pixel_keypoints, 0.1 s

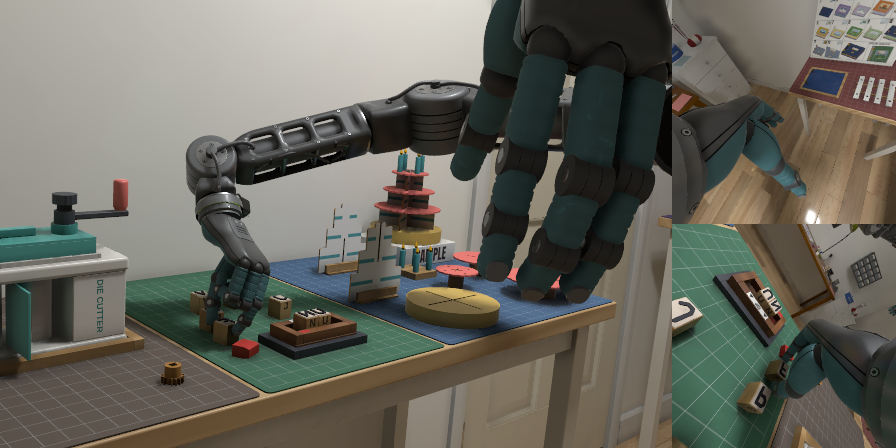R -146 128 1059, -29 95 -8, 76 18 -62, 22, tips 15 20 124, 15 70 126, 7 44 74, -10 40 66. L 70 -11 365, -30 87 38, 0 -40 92, 96, tips 15 12 123, 21 -106 124, 4 -106 125, -13 -107 122. Base. Camera 362, 7 -98 -18

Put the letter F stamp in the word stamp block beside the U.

R417514500382637498399646502t499504500i500493500m500500500r500500500 L762106499 B500500500
